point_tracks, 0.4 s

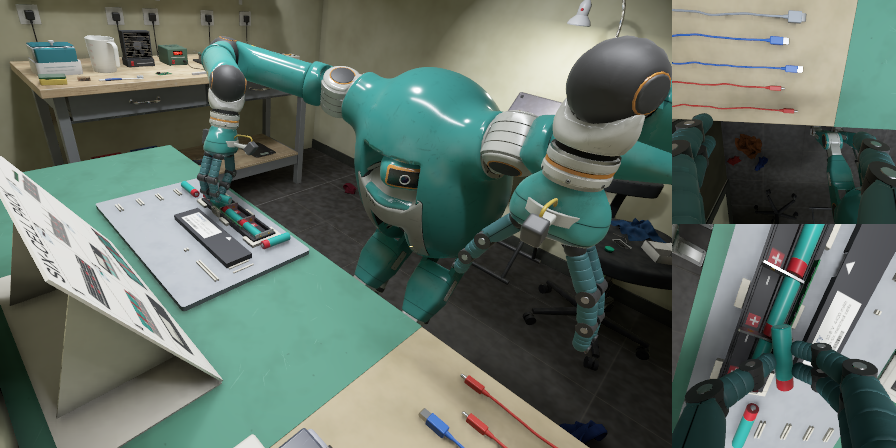R -264 -70 898, -18 93 32, -30 25 -92, 13, tips 0 -16 145, 12 14 147, -12 14 146. L 210 81 459, -10 84 53, -69 -44 57, 126, tips 0 75 145, 12 -74 147, -12 -74 147. Base. Camera 1324, 10 -85 -52
0: (221.8, 138.0, 0.859)
1: (220.8, 190.4, 0.912)
2: (212.4, 193.0, 0.883)
3: (0.000, -0.016, 0.145)
4: (0.012, 0.014, 0.147)
5: (-0.012, 0.014, 0.146)
10: (560.5, 201.9, 0.396)
11: (462.9, 261.9, 0.501)
12: (586.0, 331.8, 0.417)
13: (0.000, 0.075, 0.145)
14: (0.012, -0.074, 0.147)
15: (-0.012, -0.074, 0.147)
base: (0.000, 0.000, 0.000)

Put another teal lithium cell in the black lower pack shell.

0: (234.9, 134.8, 0.897)
1: (228.0, 184.8, 0.945)
2: (220.6, 184.8, 0.929)
3: (0.000, -0.008, 0.142)
4: (0.012, 0.007, 0.144)
5: (-0.012, 0.008, 0.144)
10: (560.5, 201.4, 0.396)
11: (462.9, 261.7, 0.500)
12: (586.2, 331.5, 0.417)
